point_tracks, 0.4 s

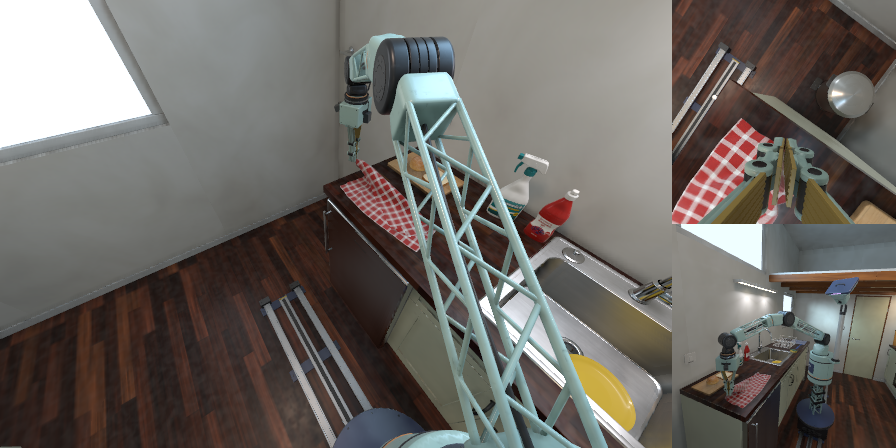R 76 -301 1096, 0 67 74, 49 -65 58, 2. Base. Head 19 48. Camera 907, 0 -66 -75
0: (353.6, 129.6, 1.006)
1: (351.0, 156.5, 1.089)
2: (353.3, 154.1, 1.102)
base: (0.000, 0.000, 0.000)
head: (0.329, 0.844)

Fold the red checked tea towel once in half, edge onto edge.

0: (341.9, 141.1, 1.024)
1: (340.5, 166.5, 1.107)
2: (342.3, 164.1, 1.120)
